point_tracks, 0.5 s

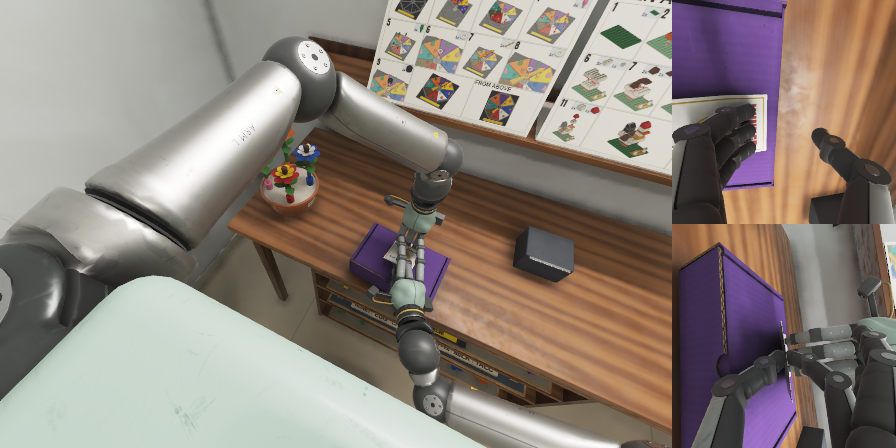R 160 102 708, 2 -60 80, 23 -78 -58, 0, tips 0 -6 144, 23 78 145, 0 7 146, -23 86 142. L 219 26 771, 9 48 87, 52 -77 37, 60, tips 0 39 145, 23 -38 147, 0 -38 147, -23 -38 146. Base. Camera 1501, 0 -58 -81
0: (406.3, 301.2, 0.611)
1: (396.1, 265.4, 0.713)
2: (398.9, 259.9, 0.702)
3: (0.000, -0.006, 0.144)
4: (0.023, 0.078, 0.145)
5: (0.000, 0.007, 0.146)
6: (-0.023, 0.086, 0.142)
10: (421.0, 209.8, 0.666)
11: (419.2, 221.3, 0.786)
12: (407.2, 243.6, 0.756)
13: (0.000, 0.039, 0.145)
14: (0.023, -0.038, 0.147)
15: (0.000, -0.038, 0.147)
16: (-0.023, -0.038, 0.146)
base: (0.000, 0.000, 0.000)

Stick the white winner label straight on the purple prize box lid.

0: (406.4, 301.2, 0.611)
1: (396.2, 265.4, 0.714)
2: (399.1, 260.0, 0.702)
3: (0.000, 0.000, 0.141)
5: (0.000, -0.003, 0.141)
10: (419.3, 214.0, 0.677)
11: (417.8, 224.7, 0.796)
12: (405.8, 246.9, 0.767)
13: (0.000, 0.040, 0.145)
